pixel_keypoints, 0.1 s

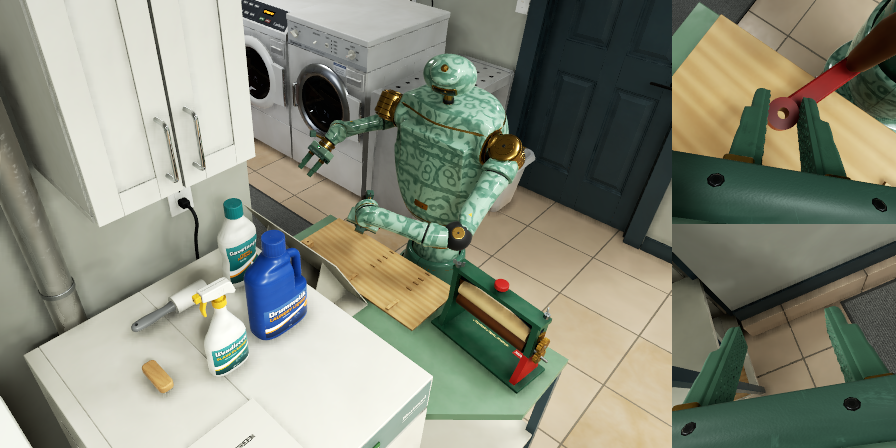R -126 -226 2285, -65 76 7, -54 -52 66, 62. L 91 6 1964, -5 19 98, 91 42 -4, 23. Base. Camera 2098, 1 -79 -61

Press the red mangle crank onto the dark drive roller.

R487385500 L539484501535495501531489501
